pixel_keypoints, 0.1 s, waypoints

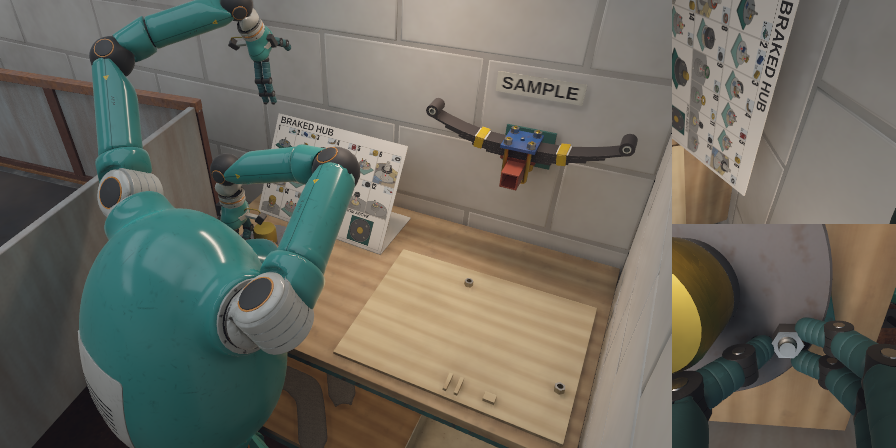R -233 64 1402, 5 79 61, -35 58 -73, 11, tips 0 -15 145, 12 15 147, -12 12 146. L -147 -388 1460, 32 44 84, 24 -90 38, 126, tips 0 86 138, 12 -85 140, -12 -86 139. Base. Camera 1010, -4 -79 -61

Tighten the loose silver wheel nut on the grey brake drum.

R398479499411528502402545496t500492500i500507500m500509500 L423226501450242501435309500t500500500i500502501m500500500 B500500500
